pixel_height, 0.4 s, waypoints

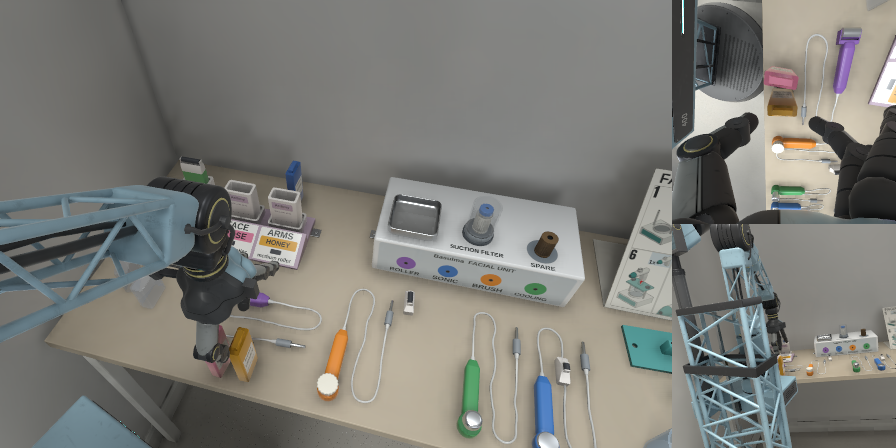R -175 660 353, 1 100 2, 24 -2 97, 69, tips 0 -47 176, 30 125 157, 0 45 178, -30 122 159. Camera 831, 0 75 66, 100 1 0

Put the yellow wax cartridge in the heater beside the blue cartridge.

R233327160500500500501t500500500i500501500m500500500r500503497
